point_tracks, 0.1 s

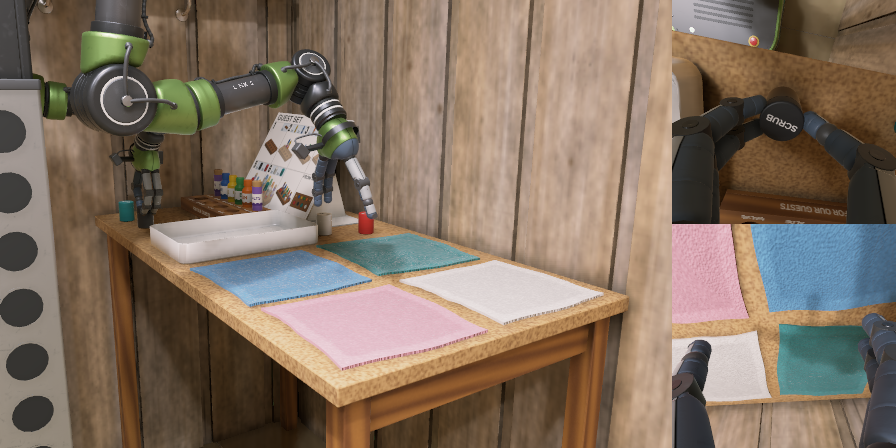R 17 -37 1140, 13 94 32, -58 -19 80, 126, tips 0 -75 146, 12 74 147, -12 74 147. L -453 -41 1501, -6 98 18, -63 -18 75, 29, tips 0 23 145, 12 -23 146, -12 -23 146. Base. Camera 1167, 1 -97 -22
0: (335.5, 136.9, 1.102)
1: (369.6, 209.3, 1.082)
2: (321.7, 196.2, 1.198)
3: (0.000, -0.075, 0.146)
4: (0.012, 0.074, 0.147)
5: (-0.012, 0.074, 0.147)
10: (144.2, 155.0, 1.479)
11: (139.5, 204.1, 1.519)
12: (147.9, 207.4, 1.482)
13: (0.000, 0.023, 0.145)
14: (0.012, -0.023, 0.146)
15: (-0.012, -0.023, 0.146)
base: (0.000, 0.000, 0.000)

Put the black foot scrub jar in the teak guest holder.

0: (335.6, 137.0, 1.102)
1: (369.7, 209.4, 1.082)
2: (321.8, 196.2, 1.198)
10: (153.3, 141.5, 1.497)
11: (149.7, 190.8, 1.531)
12: (155.5, 192.8, 1.505)
13: (0.000, 0.011, 0.141)
14: (0.012, -0.013, 0.143)
15: (-0.012, -0.013, 0.143)
